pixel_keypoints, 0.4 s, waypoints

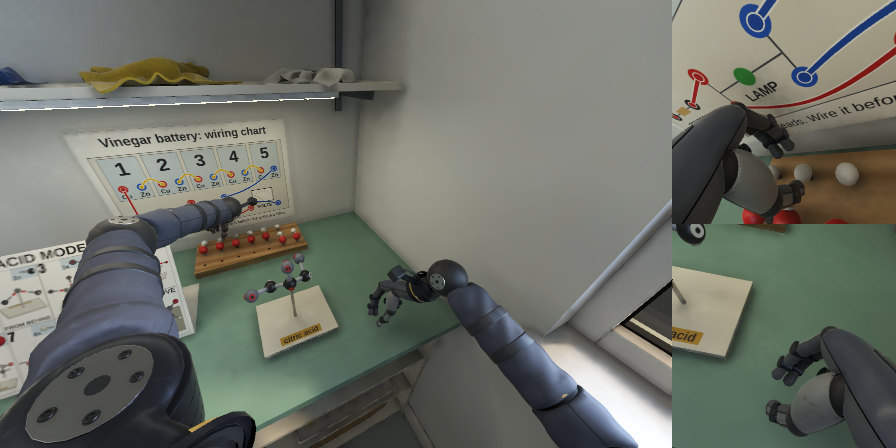R 106 239 582, -38 89 25, -25 -36 90, 22, tips 15 28 125, 23 65 126, 6 66 125, -10 40 66, -22 39 59. L -451 35 866, -24 74 63, 78 53 -33, 33, tips 15 -23 124, 23 -71 126, 6 -71 125, -10 -40 66, -21 -39 59. Base. Head 36 34. Camera 589, 0 -83 -56

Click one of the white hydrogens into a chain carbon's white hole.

R560578500544646494535625506t500500500i500500500m500500500r500500500l500500500 L381485519387524520381515515t500500500m500500500r500500500l500500500 B500500500 E500500
